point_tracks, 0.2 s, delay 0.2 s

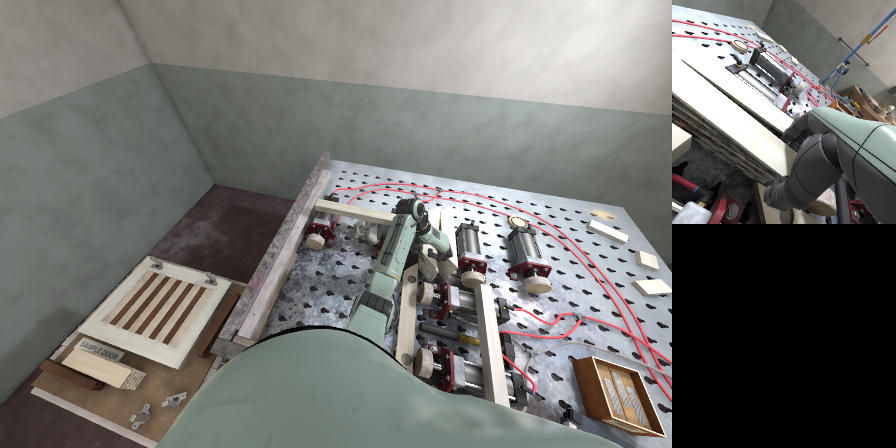R 359 114 879, 0 64 76, 96 21 -18, 70, tips 19 12 149, 30 101 150, 8 101 150, -13 48 80. Base. Head -15 50. Camera 1655, 0 -64 -77
0: (437.2, 233.3, 0.787)
1: (414.8, 249.3, 0.886)
2: (438.6, 254.6, 0.871)
3: (0.019, 0.012, 0.149)
4: (0.030, 0.101, 0.150)
5: (0.008, 0.101, 0.150)
6: (-0.013, 0.048, 0.080)
base: (0.000, 0.000, 0.000)
head: (-0.262, 0.874)

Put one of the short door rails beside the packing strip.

0: (437.3, 223.8, 0.814)
1: (415.6, 240.3, 0.914)
2: (438.4, 245.2, 0.899)
3: (0.020, 0.013, 0.149)
4: (0.031, 0.100, 0.150)
